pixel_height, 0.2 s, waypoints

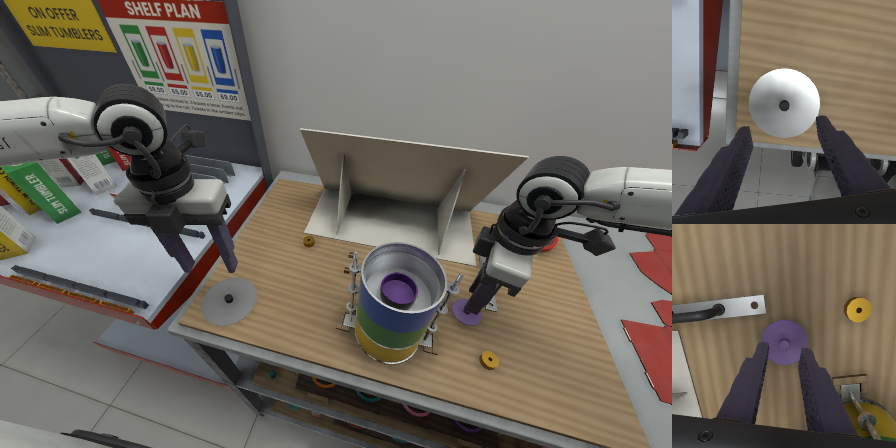R 262 461 266, 0 100 0, -50 0 -86, 32. L -222 390 293, 0 100 0, 100 0 0, 66. Base. Head 13 45. Camera 530, 0 71 71, 100 0 0

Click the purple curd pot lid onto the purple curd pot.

R472301054499500500500 L209263140499498500500 B500500500
